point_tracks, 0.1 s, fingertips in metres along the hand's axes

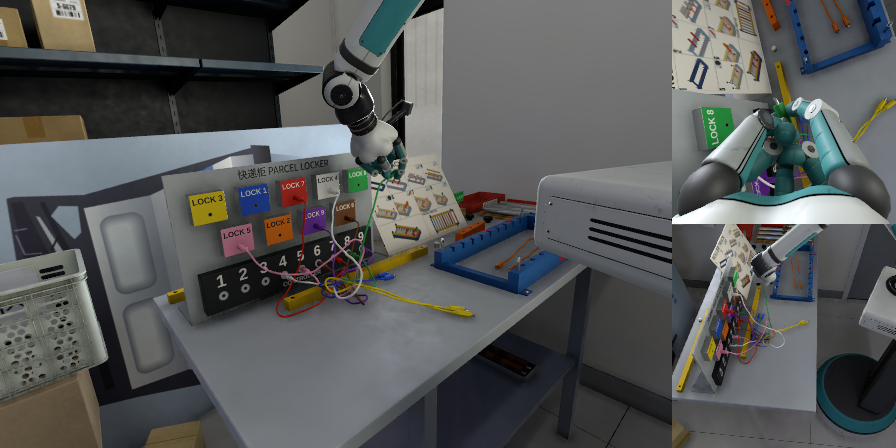R 129 -116 809, 47 56 68, -39 82 -41, 24, tips 0 16 123, 13 0 146, -15 -21 75, 12 -15 97, -11 -1 145. Base. Camera 386, -7 -96 -27
0: (369.4, 135.6, 0.728)
1: (393.4, 166.2, 0.818)
2: (387.1, 180.8, 0.800)
3 thumb: (0.000, 0.016, 0.123)
4 index: (0.013, 0.000, 0.146)
5 middle: (-0.015, -0.021, 0.075)
6 ring: (0.012, -0.015, 0.097)
7 little: (-0.011, -0.001, 0.145)
base: (0.000, 0.000, 0.000)

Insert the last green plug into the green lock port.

0: (370.8, 134.9, 0.762)
1: (394.4, 162.7, 0.854)
2: (386.8, 179.1, 0.834)
3 thumb: (0.000, 0.028, 0.103)
4 index: (0.003, 0.000, 0.141)
5 middle: (-0.013, -0.018, 0.090)
6 ring: (0.012, -0.017, 0.093)
7 little: (-0.002, -0.001, 0.141)
